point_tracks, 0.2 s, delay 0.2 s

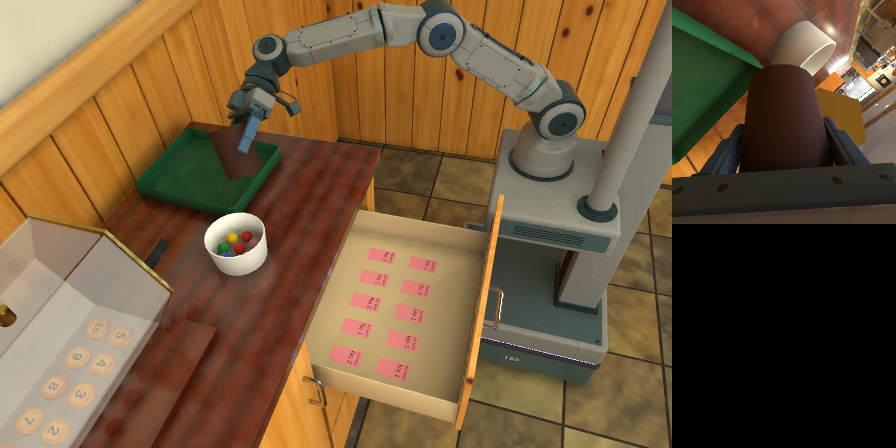R -205 -150 1019, -31 92 -23, 57 -2 -82, 78. Camera 1034, -8 -68 -73
0: (254.2, 97.5, 1.047)
1: (223.9, 152.0, 1.059)
2: (243.6, 145.3, 0.978)

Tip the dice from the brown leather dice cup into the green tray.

0: (228.5, 104.0, 1.078)
1: (195.1, 153.5, 1.085)
2: (197.0, 141.3, 1.002)
